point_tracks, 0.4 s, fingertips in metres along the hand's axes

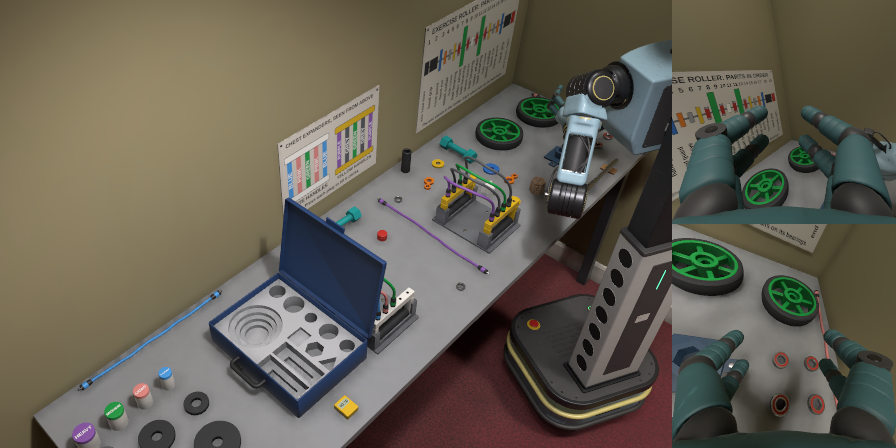R 887 -373 2339, -45 -8 89, 64 -72 26, 83, tips 19 -50 131, 19 50 131, -19 49 132, -19 -50 131. L 710 -401 2062, 4 -81 58, 99 13 10, 34, tips 19 25 132, 19 -25 131, -19 -25 131, -19 25 131. Base. Camera 1447, 0 -73 -68
0: (616.4, 114.2, 2.232)
1: (580.1, 126.5, 2.326)
2: (596.1, 106.5, 2.353)
3 thumb: (0.019, -0.050, 0.131)
4 index: (0.019, 0.050, 0.131)
5 middle: (-0.019, 0.049, 0.132)
6 ring: (-0.019, -0.050, 0.131)
10: (571.2, 121.3, 1.992)
11: (573.2, 94.5, 2.065)
12: (556.6, 91.9, 2.060)
13 thumb: (0.019, 0.025, 0.132)
14 index: (0.019, -0.025, 0.131)
15 middle: (-0.019, -0.025, 0.131)
16 ring: (-0.019, 0.025, 0.131)
base: (0.000, 0.000, 0.000)

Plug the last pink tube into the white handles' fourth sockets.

0: (623.2, 106.0, 2.238)
1: (590.8, 126.3, 2.334)
2: (607.1, 107.5, 2.368)
3 thumb: (0.019, -0.051, 0.131)
4 index: (0.019, 0.052, 0.131)
5 middle: (-0.019, 0.051, 0.131)
6 ring: (-0.019, -0.052, 0.131)
10: (562.0, 120.6, 1.996)
11: (567.4, 94.0, 2.066)
12: (550.5, 90.7, 2.063)
16 ring: (-0.019, 0.026, 0.131)
